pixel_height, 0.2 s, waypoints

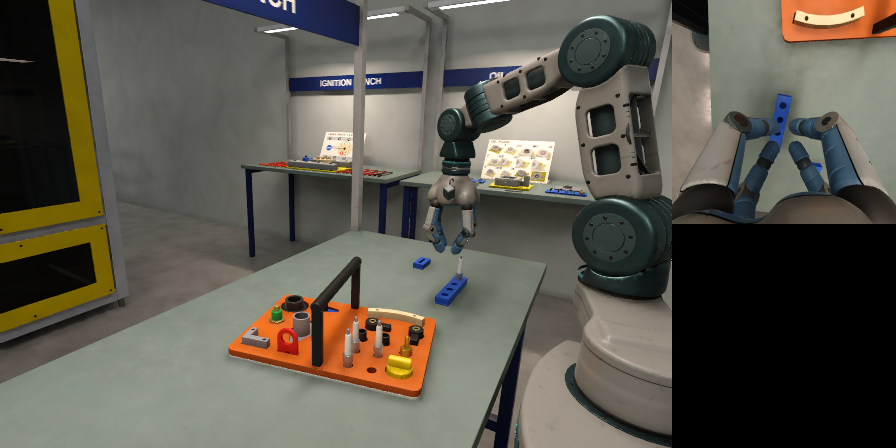R 259 276 864, -1 100 0, -39 0 92, 26, tips 0 -23 157, 23 0 157, 0 22 157, -22 0 157. Base. Camera 413, 0 26 97, 100 -1 0

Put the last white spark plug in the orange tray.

R456238137501496499499t500500500i501500500m500501500r499500500
